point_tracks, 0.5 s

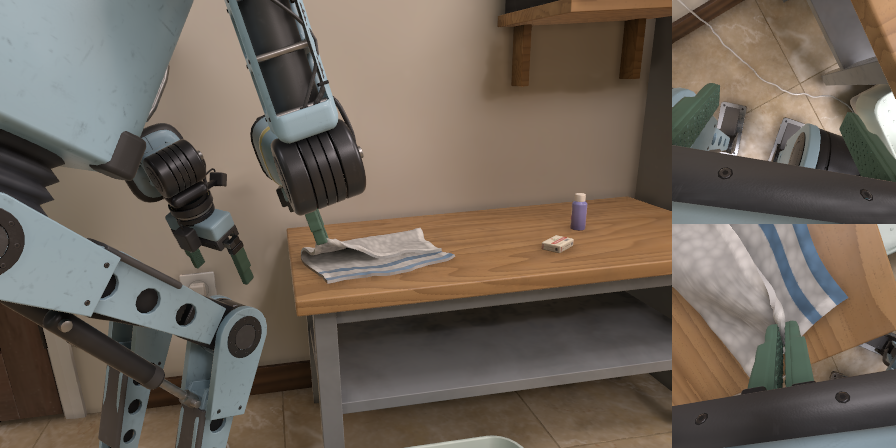R -28 23 945, 33 91 26, -10 31 -95, 5. L -203 77 893, 20 78 60, 83 18 -52, 110. Camera 822, -6 -95 -29
0: (297.4, 175.7, 0.914)
1: (320.8, 233.3, 0.957)
2: (319.1, 237.7, 0.933)
10: (195.4, 213.2, 0.821)
11: (247.6, 275.5, 0.859)
12: (195.0, 258.6, 0.927)

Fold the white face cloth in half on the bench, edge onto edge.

0: (298.6, 182.8, 0.909)
1: (322.1, 240.2, 0.952)
2: (320.4, 245.1, 0.927)
10: (195.4, 213.3, 0.821)
11: (247.6, 275.6, 0.859)
12: (195.0, 258.7, 0.927)
